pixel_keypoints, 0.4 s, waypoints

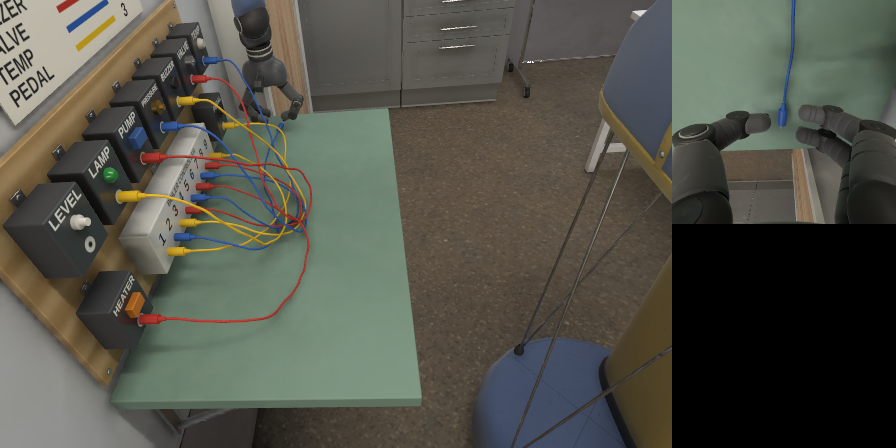R -160 -280 1165, 10 66 74, -99 -3 16, 30, tips 0 -27 159, 15 25 160, -15 26 160. Base. Camera 1410, -9 -73 -67

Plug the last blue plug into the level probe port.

R432294517448354516433353515t500504500i500496500m500497500 B500500500
